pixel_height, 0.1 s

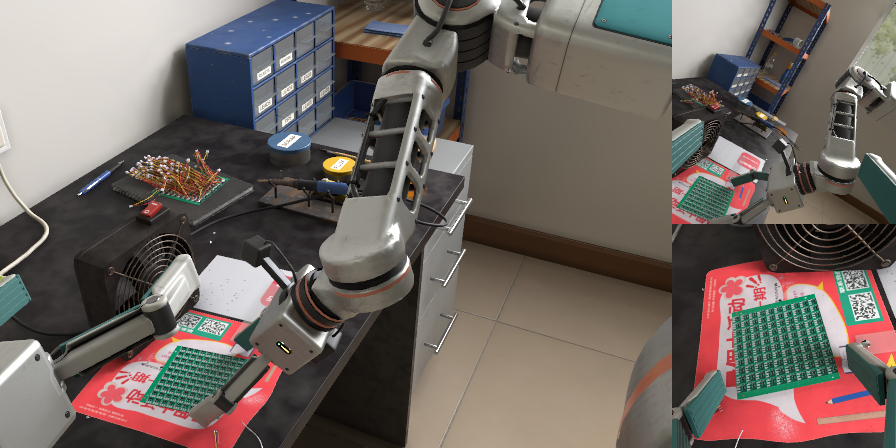R -131 610 613, -63 76 18, 27 0 96, 118. L -177 322 426, 25 7 97, 93 -28 -22, 144. Camera 629, 0 54 84, 100 -1 0

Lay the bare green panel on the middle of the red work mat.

R227360043500500500500
